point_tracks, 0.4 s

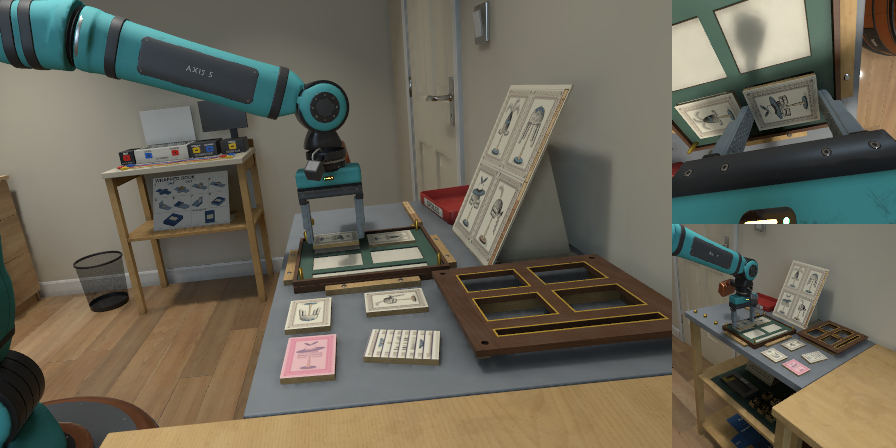R -1 17 839, 11 95 28, -99 11 3, 80. Camera 293, -11 -95 -28
0: (326.7, 166.9, 0.805)
1: (362.0, 229.6, 0.838)
2: (306.9, 235.5, 0.840)

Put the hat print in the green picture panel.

0: (326.9, 169.8, 0.807)
1: (360.4, 232.3, 0.840)
2: (308.6, 238.0, 0.842)
